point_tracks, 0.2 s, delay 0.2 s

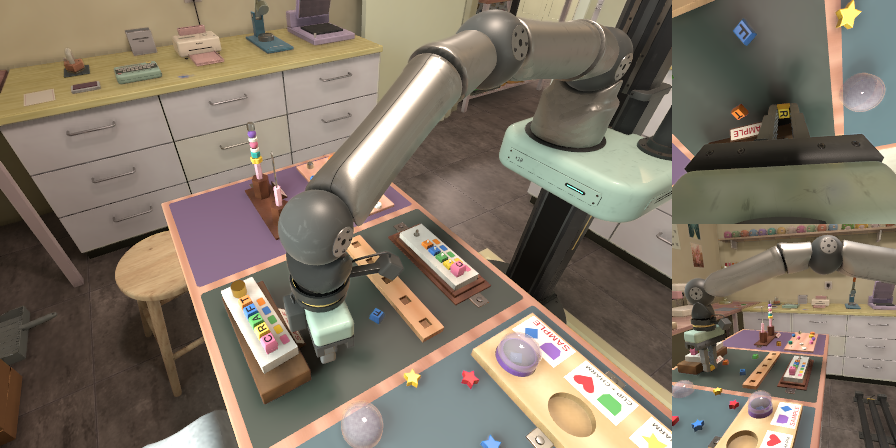R -16 174 521, 2 76 65, 32 61 -73, 17. Camera 495, -2 -76 -65
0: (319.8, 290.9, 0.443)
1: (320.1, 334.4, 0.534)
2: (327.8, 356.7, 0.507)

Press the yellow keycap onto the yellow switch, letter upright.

0: (344.0, 264.8, 0.444)
1: (343.7, 317.0, 0.529)
2: (344.6, 329.0, 0.514)
